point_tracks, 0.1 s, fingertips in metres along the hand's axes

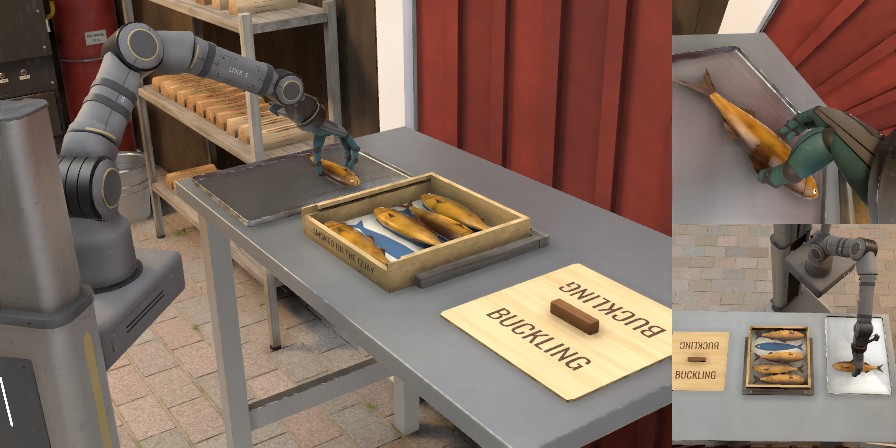R -4 -123 1839, 5 91 40, 88 -23 41, 56, tips 13 5 105, 18 74 106, 3 74 106. Base. Camera 1525, -5 -91 -41
0: (330.1, 108.9, 1.791)
1: (316.9, 168.1, 1.823)
2: (349.2, 160.6, 1.855)
3 thumb: (0.013, 0.005, 0.105)
4 index: (0.018, 0.074, 0.106)
5 middle: (0.003, 0.074, 0.106)
base: (0.000, 0.000, 0.000)

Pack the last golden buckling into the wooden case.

0: (330.1, 112.3, 1.794)
1: (317.1, 171.4, 1.826)
2: (349.2, 163.8, 1.858)
4 index: (0.018, 0.073, 0.106)
